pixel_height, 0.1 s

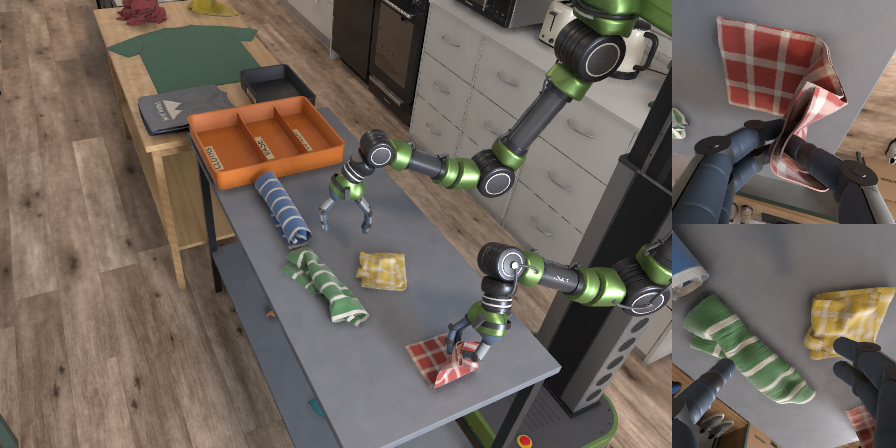R 76 952 1089, 3 98 -18, 100 -2 2, 88, tips 0 -53 146, 12 52 147, -12 52 146. L 321 989 727, -41 91 -1, 42 17 -89, 0, tips 0 4 142, 12 -5 144, -12 -6 145. Base. Camera 1083, 4 65 76, 100 -5 0

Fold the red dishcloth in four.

R344226131500500500501t500500500i500500500m500500500 L454349092495500497500t500479486i500518490m500520489 B500500500
